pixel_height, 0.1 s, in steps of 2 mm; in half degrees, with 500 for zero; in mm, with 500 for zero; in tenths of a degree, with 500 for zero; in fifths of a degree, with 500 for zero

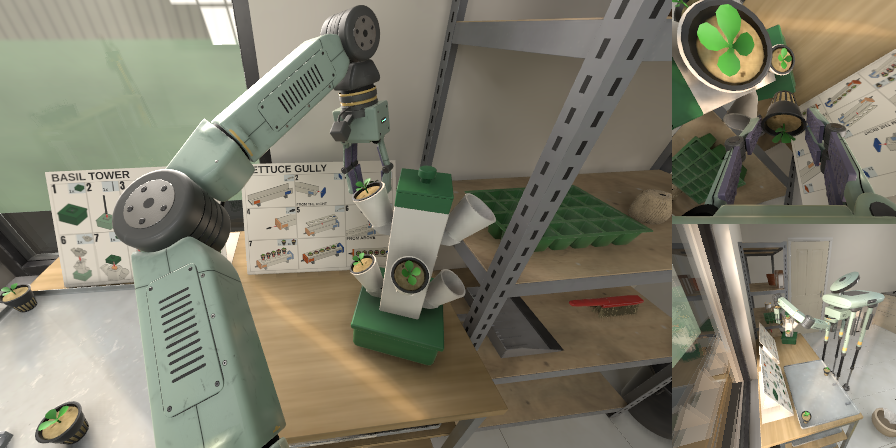R 69 255 490, 19 98 -6, -83 19 53, 56. Base. Head -18 36. Camera 1364, 0 59 81, 100 0 0

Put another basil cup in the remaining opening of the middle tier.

R397178558498513497498 B500500500
